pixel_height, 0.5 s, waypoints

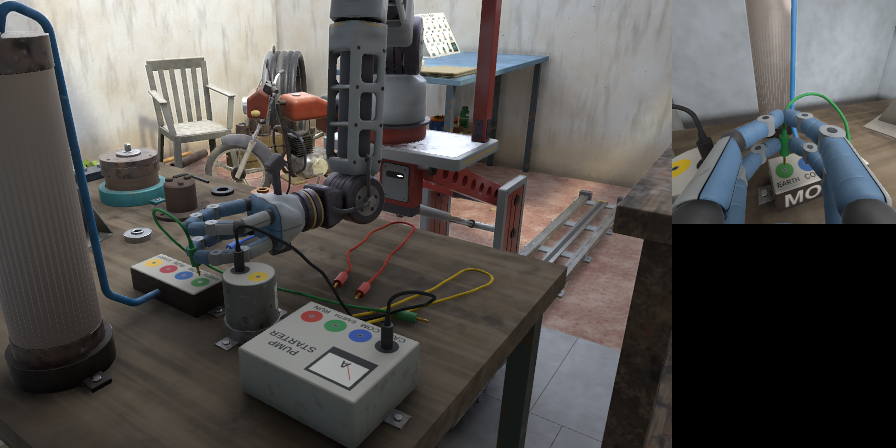R -181 298 685, -81 2 -59, -59 1 81, 0, tips 18 -6 148, 18 5 148, -18 12 146, -18 -12 146. Camera 395, 0 38 93, 100 1 0

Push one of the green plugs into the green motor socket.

R201249083t500508497i500487494m500492497r500508497
